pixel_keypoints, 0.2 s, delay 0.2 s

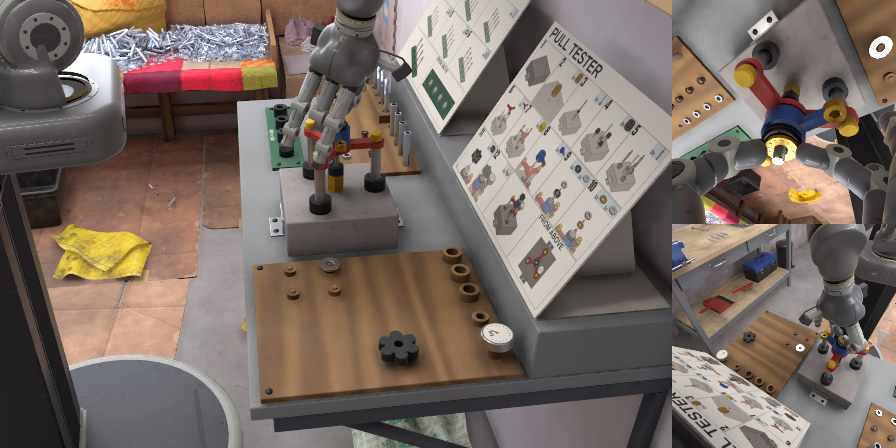R -1 -173 1208, -16 68 72, -50 57 -65, 25, tips 0 -27 158, 30 101 173, 0 21 159, -30 100 174. Camera 716, 0 -84 -55

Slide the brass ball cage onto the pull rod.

R510255501503339497493352505t500502499i500500500m500498500r500500500
